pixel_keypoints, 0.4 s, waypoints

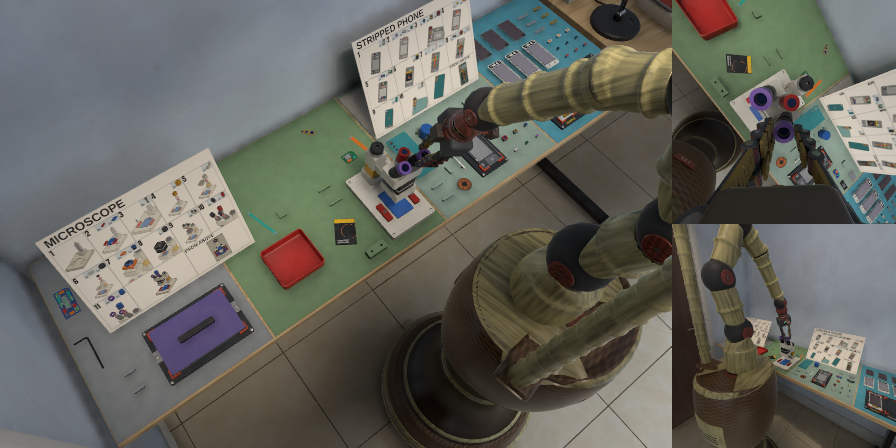R 215 -167 1254, -24 17 96, -6 -98 16, 31. Base. Camera 2092, 3 -46 -89

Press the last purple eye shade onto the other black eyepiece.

R613375501588401503588389498 B500500500
